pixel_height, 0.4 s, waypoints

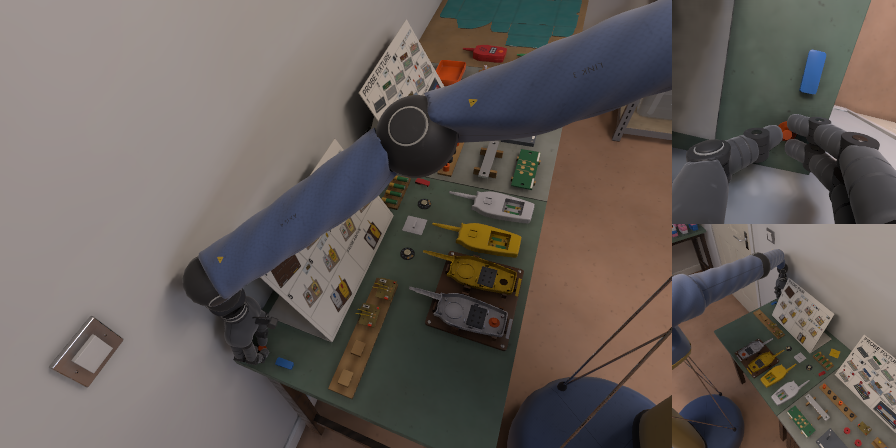R -333 953 408, 0 100 -1, -24 -1 -97, 3, tips 0 -13 176, 15 13 177, -15 12 177. Base. Camera 979, -12 78 62, 99 15 0

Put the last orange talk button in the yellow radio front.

R258341050500500500498t500501500i500500500m500498499 B500500500
